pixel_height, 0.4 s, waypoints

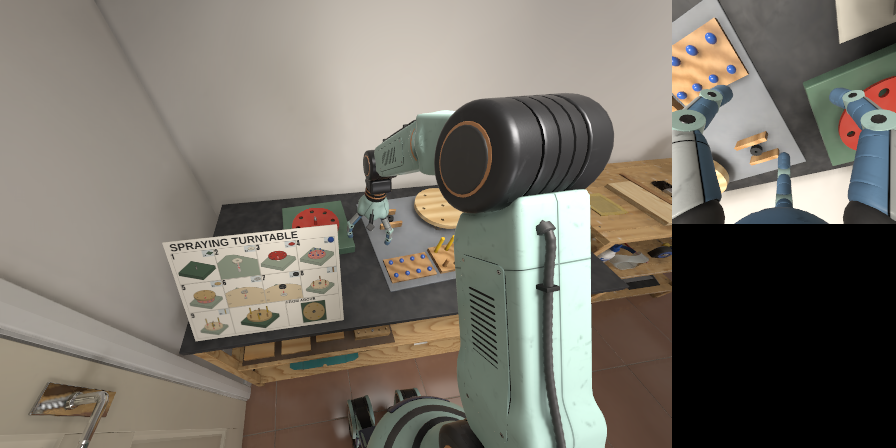R 109 562 480, 0 100 2, -74 -1 67, 117, tips 0 -71 147, 56 32 147, -55 32 147. Base. Camera 692, 0 74 67, 100 0 0

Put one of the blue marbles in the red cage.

R390246128499535500469t500514500i484490500m516491500 B500500500
